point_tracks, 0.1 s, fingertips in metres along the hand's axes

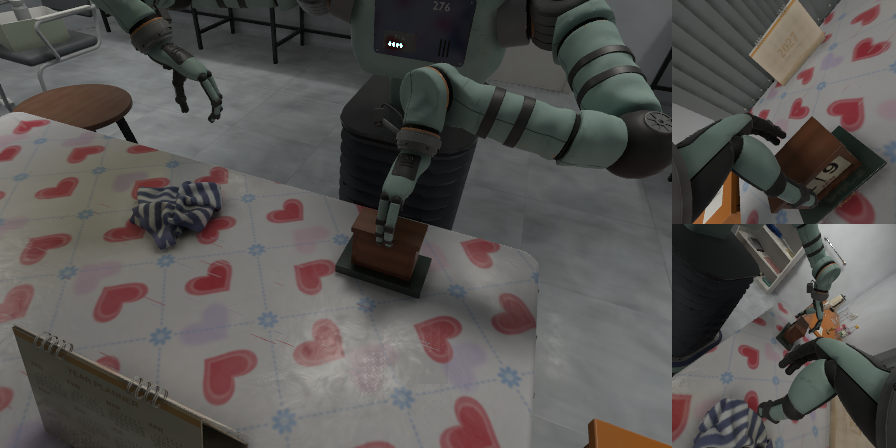R -239 -199 712, -3 75 66, 92 29 -28, 50, tips 13 8 105, 18 71 105, 4 70 105. L 88 -3 646, -1 76 65, 38 -60 70, 74, tips 13 4 104, 18 -83 105, 3 -82 105. Base. Camera 530, 3 -75 -66
0: (183.9, 37.2, 0.633)
1: (182.1, 105.2, 0.722)
2: (215.0, 113.5, 0.703)
3 thumb: (0.013, 0.008, 0.105)
4 index: (0.018, 0.071, 0.105)
5 middle: (0.004, 0.070, 0.105)
10: (399.2, 155.7, 0.568)
11: (398.6, 204.4, 0.679)
12: (381.5, 239.8, 0.613)
13 thumb: (0.013, 0.004, 0.104)
14 index: (0.018, -0.083, 0.105)
15 middle: (0.003, -0.082, 0.105)
base: (0.000, 0.000, 0.000)

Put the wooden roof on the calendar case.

0: (183.8, 37.2, 0.633)
1: (182.1, 105.2, 0.722)
2: (215.0, 113.5, 0.703)
5 middle: (0.004, 0.071, 0.105)
10: (401.7, 138.9, 0.550)
11: (400.7, 191.5, 0.662)
12: (383.3, 226.7, 0.596)
13 thumb: (0.013, 0.005, 0.104)
14 index: (0.018, -0.082, 0.105)
15 middle: (0.003, -0.083, 0.105)
